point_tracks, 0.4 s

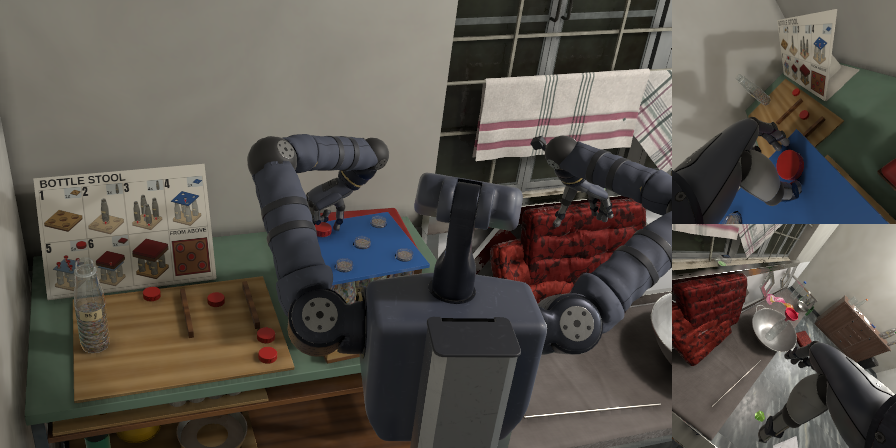R 564 -15 1874, -5 85 53, 90 -19 39, 96, tips 15 -12 123, 21 106 124, 4 106 125, -12 107 122, -28 104 102. L -34 4 1876, -5 84 53, 99 -2 12, 54, tips 15 -12 124, 24 -81 125, 6 -81 125, -10 -40 66, -21 -39 59. Base. Camera 1255, 5 -85 -53
0: (587.2, 171.2, 1.810)
1: (556.5, 221.2, 1.851)
2: (595.5, 211.9, 1.896)
3: (0.015, -0.012, 0.123)
4: (0.021, 0.106, 0.124)
5: (0.004, 0.106, 0.125)
6: (-0.012, 0.107, 0.122)
7: (-0.028, 0.104, 0.102)
10: (322.6, 180.0, 1.812)
11: (336.2, 224.5, 1.880)
12: (304.7, 225.1, 1.871)
13: (0.015, -0.012, 0.124)
14: (0.024, -0.081, 0.125)
15: (0.006, -0.081, 0.125)
16: (-0.010, -0.040, 0.066)
17: (-0.021, -0.039, 0.059)
base: (0.000, 0.000, 0.000)

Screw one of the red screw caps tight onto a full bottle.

0: (587.3, 171.3, 1.810)
1: (556.6, 221.2, 1.851)
2: (595.6, 212.0, 1.896)
5: (0.004, 0.106, 0.126)
10: (323.6, 179.8, 1.811)
11: (335.4, 221.5, 1.890)
12: (307.2, 228.3, 1.859)
13: (0.015, -0.011, 0.124)
16: (-0.010, -0.040, 0.065)
17: (-0.022, -0.040, 0.059)
